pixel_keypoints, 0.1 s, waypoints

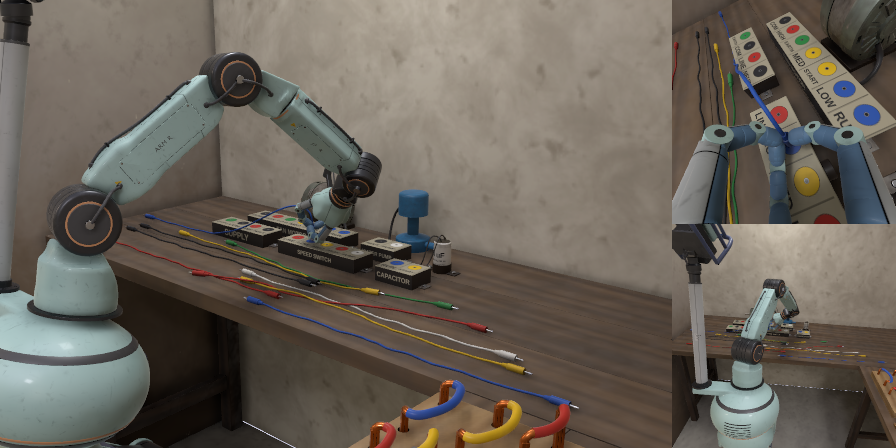R -59 10 1836, -46 46 77, 83 53 18, 6, tips 0 -10 131, 10 8 134, -9 -4 130. Base. Camera 560, -1 -96 -26

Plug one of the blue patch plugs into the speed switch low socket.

R498472501471505501478511500t500507496i485489488m513502493 B500500500
